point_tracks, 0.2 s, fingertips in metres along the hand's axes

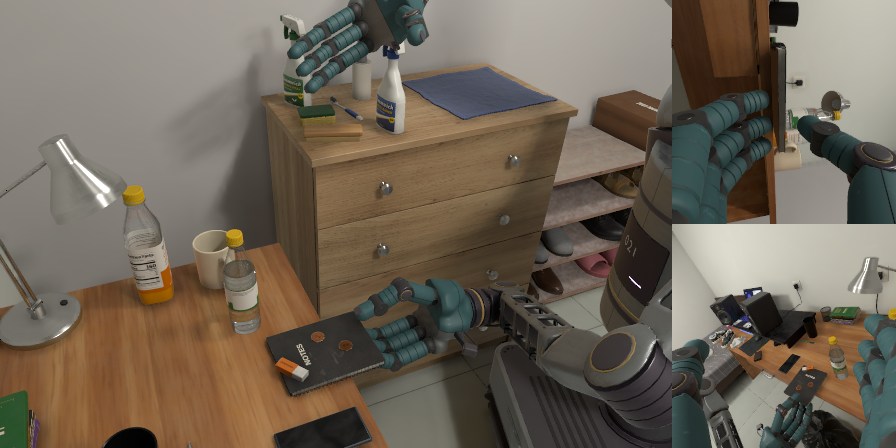R 40 -315 1010, -37 64 -68, -84 9 54, 202, tips 0 -119 232, 37 116 235, 0 116 235, -37 116 235. L 55 196 1065, -91 7 -41, 16 -86 -49, 34, tips 0 33 231, 37 -31 234, 0 -29 234, -37 -31 234. Camera 767, -1 -83 -56
0: (377.8, 24.8, 1.091)
1: (412.3, 34.4, 0.950)
2: (307.8, 65.4, 1.070)
3 thumb: (0.000, -0.119, 0.232)
4 index: (0.037, 0.116, 0.235)
5 middle: (0.000, 0.116, 0.235)
6 ring: (-0.037, 0.116, 0.235)
10: (416.3, 315.8, 1.114)
11: (366.1, 313.6, 1.051)
12: (361.0, 335.1, 1.078)
13 thumb: (0.000, 0.033, 0.231)
14 index: (0.037, -0.031, 0.234)
15 middle: (0.000, -0.029, 0.234)
16 ring: (-0.037, -0.031, 0.234)

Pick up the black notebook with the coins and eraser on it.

0: (377.7, 24.9, 1.091)
1: (412.4, 34.5, 0.951)
2: (307.8, 65.4, 1.070)
10: (407.3, 317.4, 1.104)
11: (355.0, 317.4, 1.044)
12: (351.2, 337.7, 1.070)
13 thumb: (0.000, 0.032, 0.231)
15 middle: (0.000, -0.029, 0.235)
16 ring: (-0.037, -0.030, 0.234)
